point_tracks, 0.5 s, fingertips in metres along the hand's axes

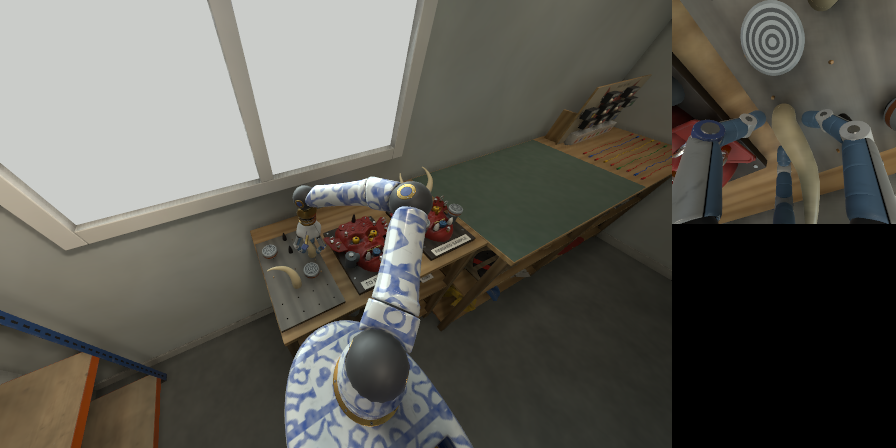R -97 91 881, 0 69 72, -84 -39 38, 47, tips 0 -32 146, 27 16 146, -27 16 147. Base. Camera 1611, 0 -69 -72
0: (307.6, 225.2, 0.794)
1: (317.3, 249.8, 0.868)
2: (303.6, 242.5, 0.893)
3 thumb: (0.000, -0.032, 0.146)
4 index: (0.027, 0.016, 0.146)
5 middle: (-0.027, 0.016, 0.147)
base: (0.000, 0.000, 0.000)

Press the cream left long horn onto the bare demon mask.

0: (308.0, 228.9, 0.808)
1: (315.8, 251.8, 0.885)
2: (305.6, 246.3, 0.904)
3 thumb: (0.000, -0.024, 0.146)
4 index: (0.020, 0.012, 0.146)
5 middle: (-0.020, 0.012, 0.147)
